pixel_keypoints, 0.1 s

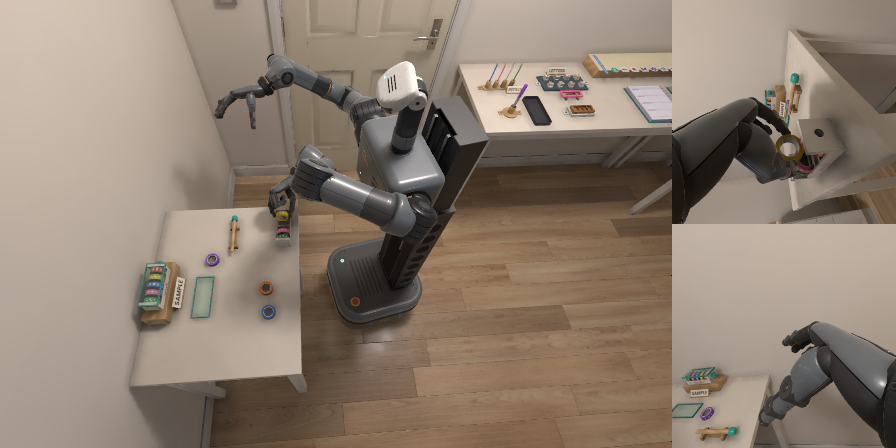R -332 -347 1145, -30 94 14, -95 -29 -10, 96, tips 17 -13 122, 29 106 123, 6 107 125, -18 107 121. L -192 -37 1215, 1 99 14, 97 -5 24, 23, tips 16 -18 123, 26 -71 125, 6 -45 63, -14 -42 57. Base. Camera 1105, 3 -51 -86

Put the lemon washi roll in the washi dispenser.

R409290500 L445435507449484505441485508t503484497i499516496m500500500r500500500 B500500500
